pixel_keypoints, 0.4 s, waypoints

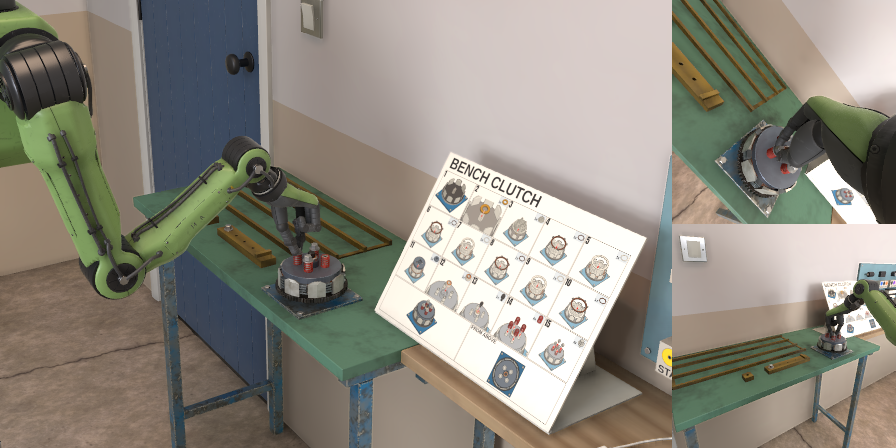R -70 40 1789, 12 94 31, 67 -31 67, 0, tips 11 35 125, 20 53 125, 7 45 71, -10 41 63. Base. Camera 844, 1 -92 -40

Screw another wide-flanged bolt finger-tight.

R453439500456535498466528501t502494500i498508500m500500499r500500500 B500500500
